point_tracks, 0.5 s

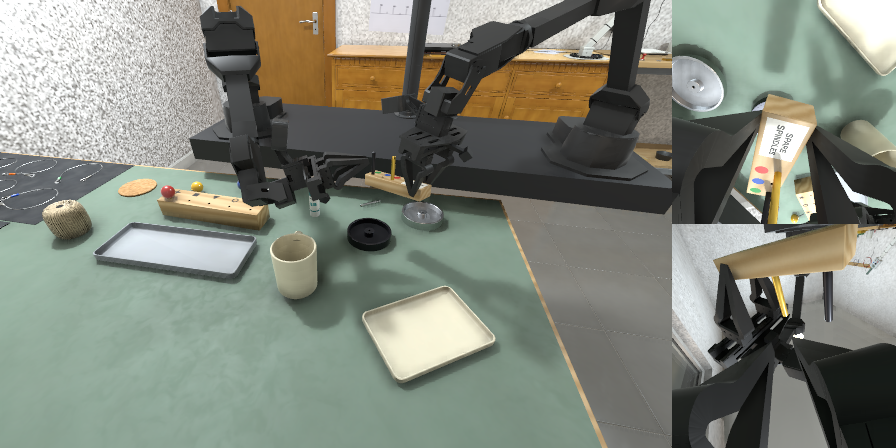R 45 -115 555, 95 -32 -3, -12 -44 89, 17. L 148 -67 559, -16 77 61, -72 34 -61, 35. Camera 443, 0 -81 -59
0: (297.2, 180.5, 0.559)
1: (362.0, 161.9, 0.539)
2: (358.1, 156.7, 0.572)
10: (440.8, 121.7, 0.486)
11: (407.7, 190.2, 0.543)
12: (424.8, 182.1, 0.576)

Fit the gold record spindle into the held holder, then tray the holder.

0: (294.7, 180.1, 0.558)
1: (359.4, 161.3, 0.539)
2: (355.6, 156.2, 0.571)
10: (441.5, 122.7, 0.484)
11: (409.0, 190.8, 0.543)
12: (424.1, 183.2, 0.574)
